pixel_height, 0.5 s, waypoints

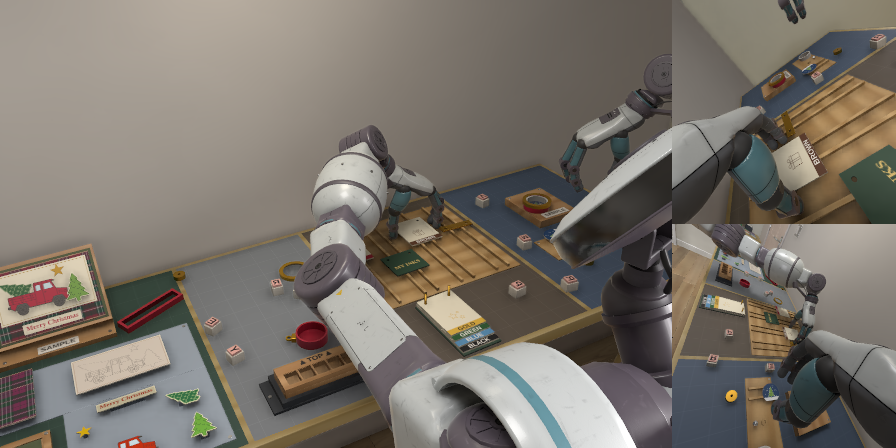R 514 658 1241, 0 100 0, -99 0 16, 39, tips 22 28 153, 33 88 154, 9 88 154. L 142 799 1328, 0 100 2, -91 1 -42, 90, tips 21 -3 154, 34 -113 155, 10 -113 155. Base. Camera 819, -3 51 86, 100 5 0

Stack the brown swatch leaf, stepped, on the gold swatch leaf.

R592180162500500500501t500500500i500500500m500500500 L413225019500500500488t500493500i500507500m500507500
